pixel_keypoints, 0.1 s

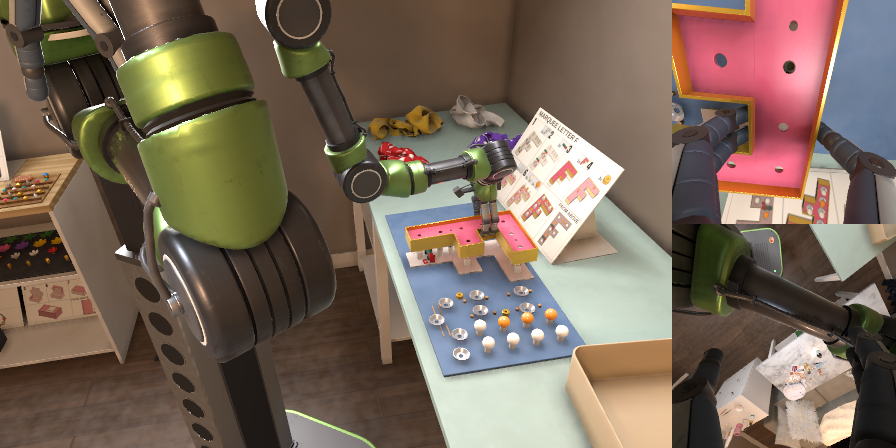R -205 -112 444, 9 82 56, 89 19 -42, 126, tips 0 -75 146, 12 74 147, -12 74 147. L 397 -1 1431, 10 84 53, -11 -52 85, 58, tips 0 37 145, 12 -38 147, -12 -38 146. Base. Camera 1736, -9 -82 -56

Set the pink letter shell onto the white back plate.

R199102500 L647451510639500505648517514t500472492i500523495m500524495 B500500500
